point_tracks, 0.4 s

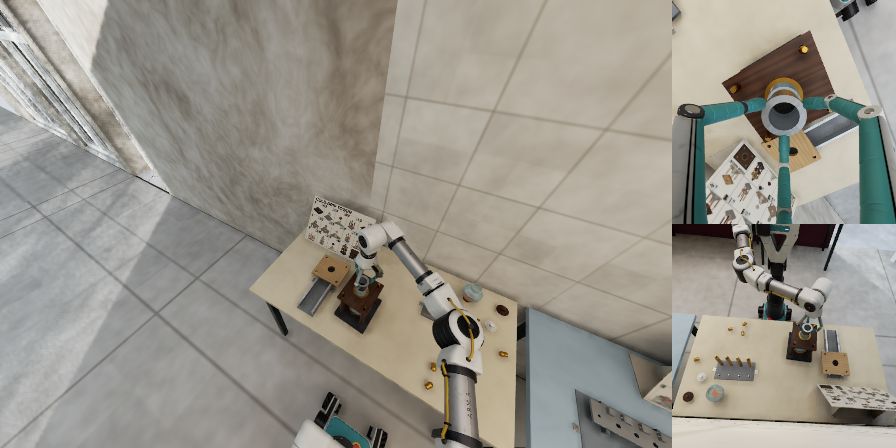R 117 248 975, -1 69 72, -100 -5 3, 52, tips 0 -32 198, 28 17 199, -28 16 199. Base. Camera 1149, 0 -70 -71
0: (364.8, 264.7, 0.889)
1: (370.0, 280.5, 0.974)
2: (353.5, 279.6, 0.976)
3: (0.000, -0.032, 0.198)
4: (0.028, 0.017, 0.199)
5: (-0.028, 0.016, 0.199)
base: (0.000, 0.000, 0.000)

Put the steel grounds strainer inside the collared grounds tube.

0: (364.3, 266.3, 0.898)
1: (367.9, 281.8, 0.983)
2: (354.9, 281.0, 0.985)
3: (0.000, -0.017, 0.195)
4: (0.009, 0.005, 0.193)
5: (-0.009, 0.005, 0.193)
